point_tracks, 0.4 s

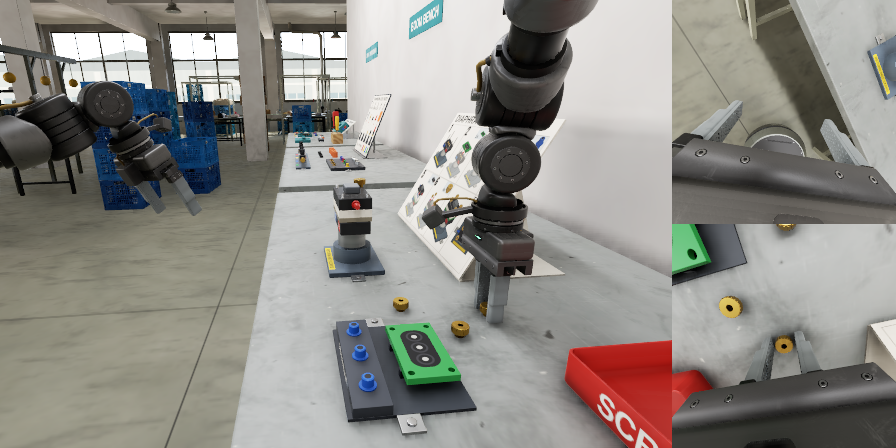R 218 118 567, 2 95 30, -9 -29 95, 30. L -307 -33 758, 34 78 52, 80 5 -59, 110. Base. Camera 298, -2 -96 -29
0: (495.8, 225.8, 0.532)
1: (495.6, 314.8, 0.543)
2: (479.6, 297.4, 0.591)
10: (136.5, 150.8, 0.696)
11: (194.5, 206.7, 0.720)
12: (156.0, 205.1, 0.797)
base: (0.000, 0.000, 0.000)

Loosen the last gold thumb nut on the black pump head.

0: (490.4, 195.2, 0.531)
1: (488.1, 285.1, 0.543)
2: (476.7, 270.1, 0.590)
10: (136.8, 150.8, 0.696)
11: (194.7, 206.7, 0.720)
12: (156.2, 205.2, 0.797)
